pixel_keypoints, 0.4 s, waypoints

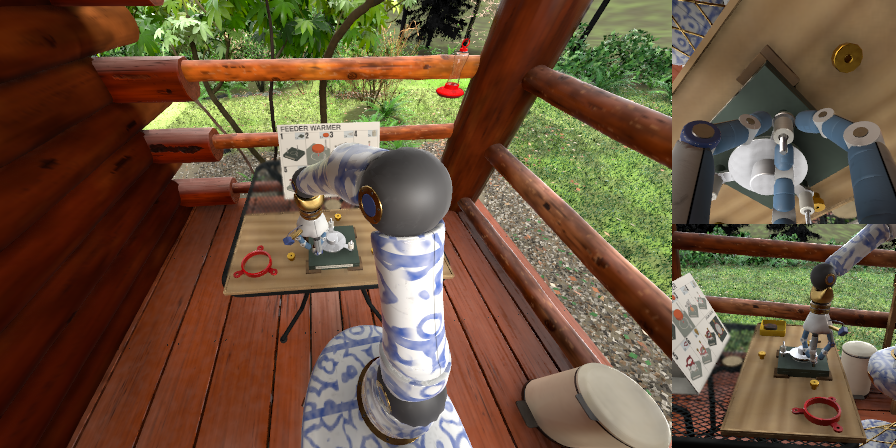R -67 72 716, 0 68 74, -35 -69 64, 25, tips 0 -21 146, 18 10 146, -18 10 146. Camera 1378, 0 -69 -73

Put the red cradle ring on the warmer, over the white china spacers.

R470478447476533442471508466t500485500i512508500m487507500
